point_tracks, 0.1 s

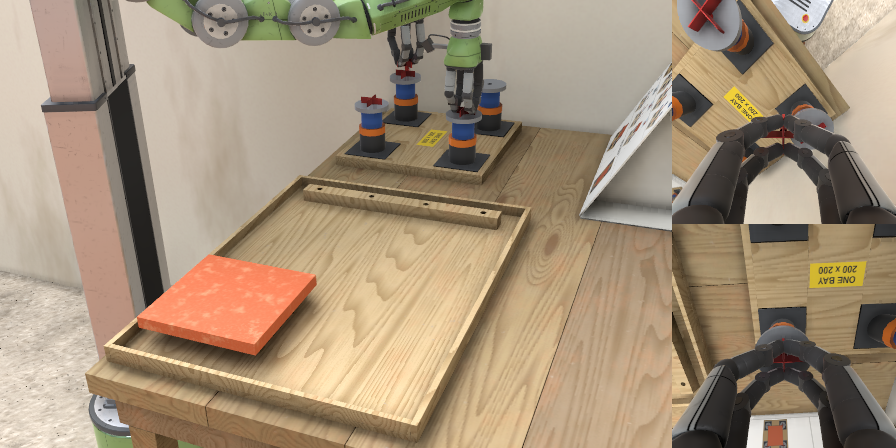R 263 -241 1692, 5 88 47, 44 -44 78, 0, tips 18 -5 144, 18 5 144, -18 5 145, -18 -5 145. L 160 -377 1877, 6 89 45, -38 -40 83, 0, tips 18 6 147, 18 -8 146, -18 -7 146, -18 6 146. Base. Camera 1515, -5 -89 -46
0: (464.2, 48.3, 1.636)
1: (461.5, 107.3, 1.684)
2: (464.6, 104.1, 1.700)
3: (0.018, -0.005, 0.144)
4: (0.018, 0.005, 0.144)
5: (-0.018, 0.005, 0.145)
6: (-0.018, -0.005, 0.145)
10: (404.5, 4.5, 1.823)
11: (403.4, 56.7, 1.885)
12: (407.4, 58.7, 1.869)
13: (0.018, 0.006, 0.147)
14: (0.018, -0.008, 0.146)
15: (-0.018, -0.007, 0.146)
16: (-0.018, 0.006, 0.146)
base: (0.000, 0.000, 0.000)

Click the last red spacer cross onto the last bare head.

0: (464.5, 46.4, 1.635)
1: (461.6, 105.5, 1.682)
2: (464.7, 102.4, 1.698)
3: (0.018, 0.031, 0.114)
4: (0.018, -0.044, 0.094)
5: (-0.018, -0.046, 0.092)
6: (-0.018, 0.046, 0.093)
10: (404.6, 4.4, 1.822)
11: (403.5, 56.6, 1.885)
12: (407.5, 58.6, 1.869)
13: (0.018, -0.004, 0.143)
14: (0.018, 0.007, 0.140)
15: (-0.018, 0.004, 0.140)
16: (-0.018, -0.006, 0.141)
